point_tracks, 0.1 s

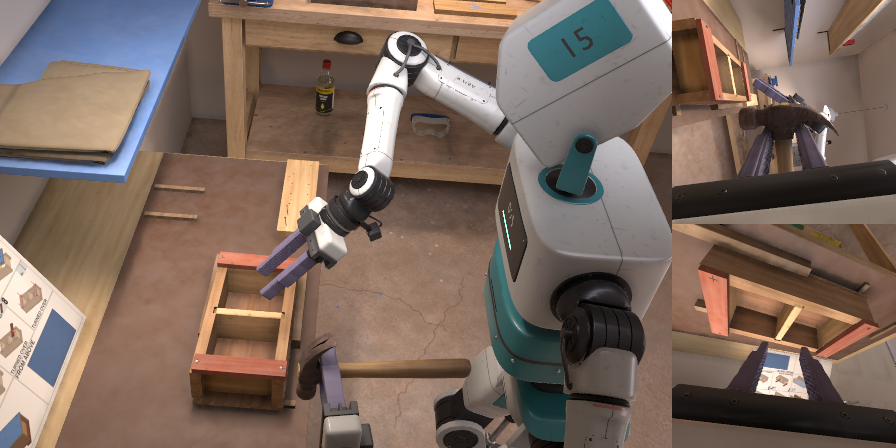R -124 101 1326, -72 62 32, 19 61 -77, 52. L -14 207 1109, -13 -67 73, 6 -74 -66, 32. Base. Camera 1974, 6 -75 -66
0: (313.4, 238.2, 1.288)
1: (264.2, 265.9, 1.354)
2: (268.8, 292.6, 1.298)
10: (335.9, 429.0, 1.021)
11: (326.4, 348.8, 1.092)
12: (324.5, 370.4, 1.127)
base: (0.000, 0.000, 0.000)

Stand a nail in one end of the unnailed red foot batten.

0: (312.9, 229.7, 1.305)
1: (267.9, 261.5, 1.373)
2: (269.7, 284.4, 1.313)
10: (336.3, 428.2, 1.021)
11: (326.1, 354.5, 1.102)
12: (325.3, 363.3, 1.116)
